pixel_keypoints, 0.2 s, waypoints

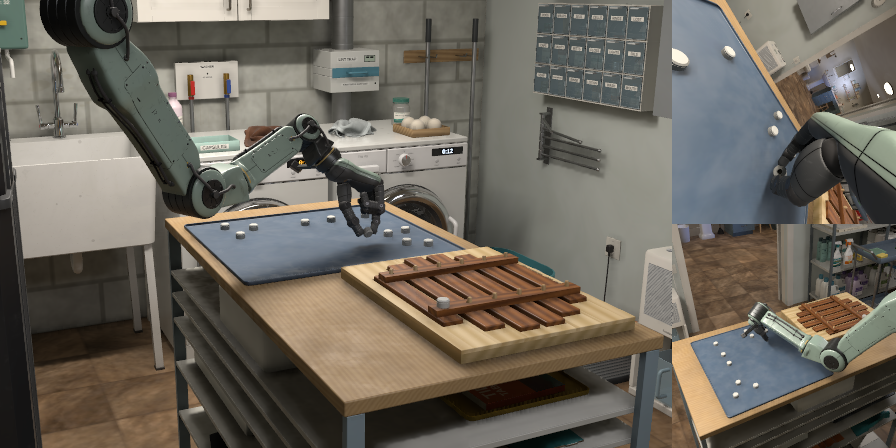R 70 8 1946, 19 98 -10, 91 -14 40, 7, tips 21 37 148, 22 73 150, 8 52 82, -14 49 73. Base. Camera 568, 0 -96 -27

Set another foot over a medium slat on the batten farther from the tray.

R516431509525505501533503500t501504499i501496499m500500500r500500500 B500500500
